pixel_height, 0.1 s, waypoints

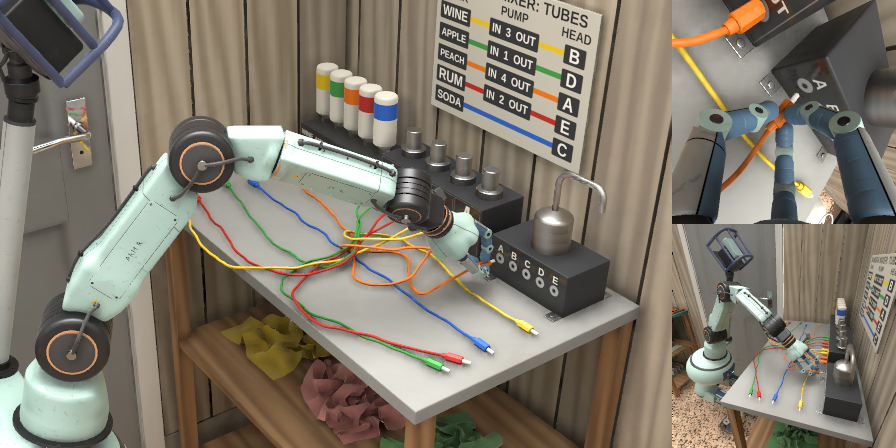R 277 919 1555, 58 71 39, 77 -34 -54, 9, tips 0 -14 146, 7 4 143, -13 8 147. Base. Camera 975, 1 48 88, 100 -1 0

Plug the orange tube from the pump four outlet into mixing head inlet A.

R479260056500500500491t500503499i501501501m504495498 B500500500
